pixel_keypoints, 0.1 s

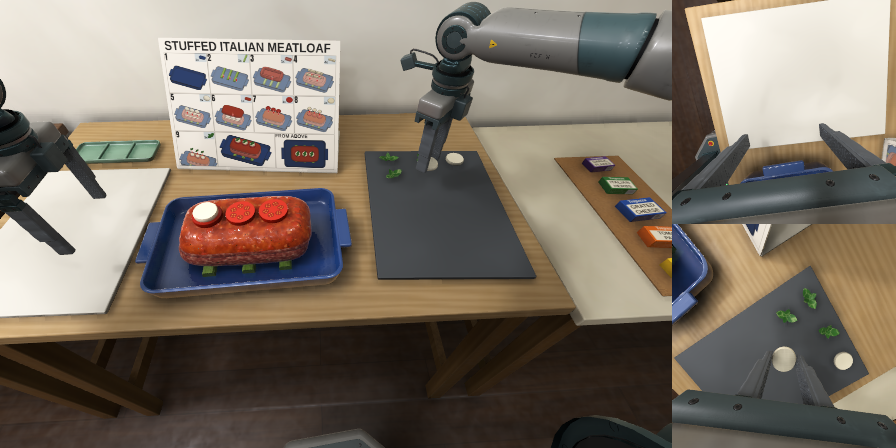R 207 -143 711, 0 64 77, 65 -58 49, 44. L -478 -10 599, 0 65 76, -7 -76 65, 128. Base. Head -9 49. Camera 547, 0 -65 -76

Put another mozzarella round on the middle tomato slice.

R572335453555421460569401458 L201416499263450500228538500
